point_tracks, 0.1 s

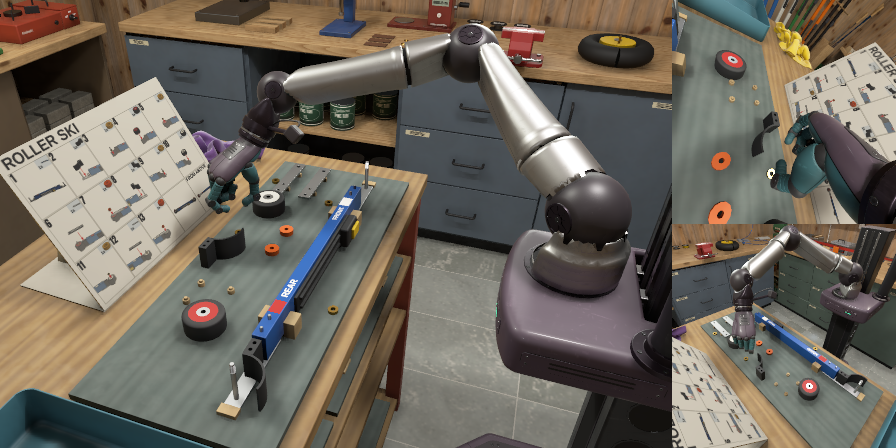R -192 -27 1097, -1 83 55, -82 31 -48, 15, tips 17 26 107, 17 67 108, 6 44 74, -10 40 66, -21 39 59. Base. Camera 676, 1 -83 -55
0: (228.9, 152.7, 1.031)
1: (243.0, 206.3, 1.105)
2: (226.8, 211.7, 1.089)
3: (0.017, 0.026, 0.107)
4: (0.017, 0.067, 0.108)
5: (0.006, 0.044, 0.074)
6: (-0.010, 0.040, 0.066)
7: (-0.021, 0.039, 0.059)
base: (0.000, 0.000, 0.000)

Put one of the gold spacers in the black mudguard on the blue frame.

0: (229.5, 159.6, 1.075)
1: (242.6, 210.4, 1.151)
2: (227.9, 216.3, 1.132)
4: (0.017, 0.068, 0.108)
5: (0.006, 0.043, 0.075)
6: (-0.010, 0.041, 0.065)
7: (-0.021, 0.039, 0.060)
